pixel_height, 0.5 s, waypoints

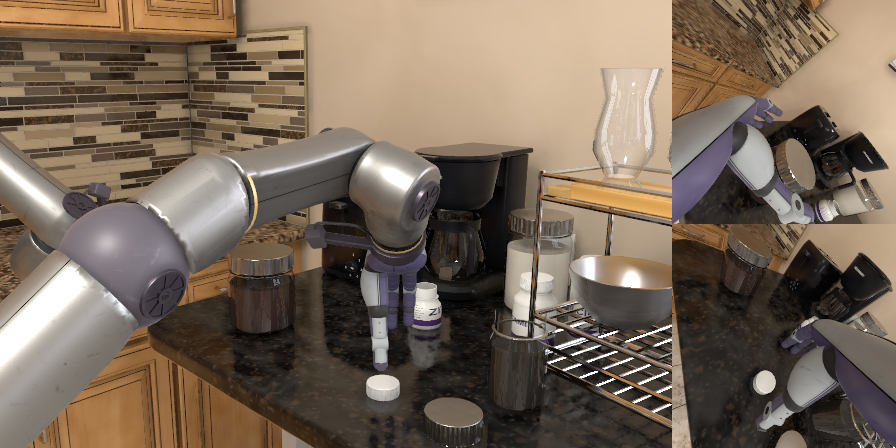R 58 331 773, 1 100 1, 10 -1 100, 106, tips 17 -11 136, 28 114 137, 5 115 138, -18 115 134. L -206 261 994, 95 13 27, 29 -15 -95, 106, tips 16 26 127, 30 -129 129, 5 -130 129, -19 -130 125. Camera 413, 0 23 97, 100 0 0

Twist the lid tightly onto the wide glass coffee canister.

R381336082t500500500i500499500m500500500r500500500 L210273101507476528500t500500500i500500500r500500500
